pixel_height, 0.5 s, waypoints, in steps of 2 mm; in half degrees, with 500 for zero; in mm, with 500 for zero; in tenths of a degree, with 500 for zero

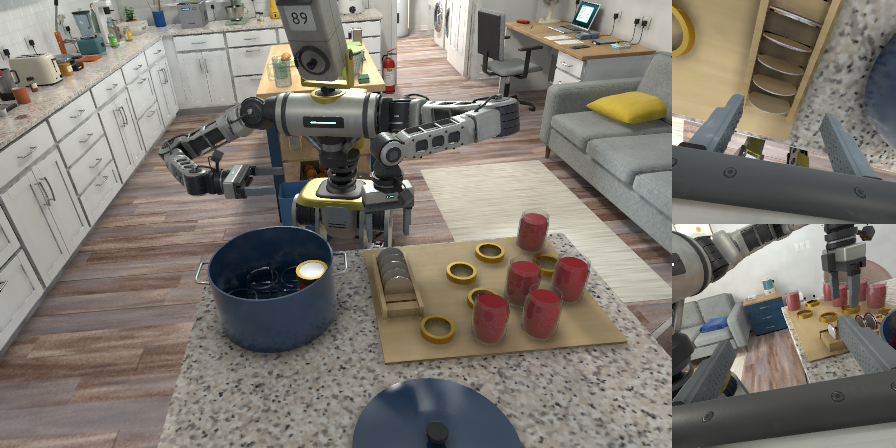R -197 535 1096, 100 0 -8, -8 -1 -100, 104. L 84 604 926, 0 100 -1, -99 0 -14, 77. Base. Camera 1664, -3 53 85, 100 7 0

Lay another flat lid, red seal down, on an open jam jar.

R273180564 L391231527501508500500 B500500500
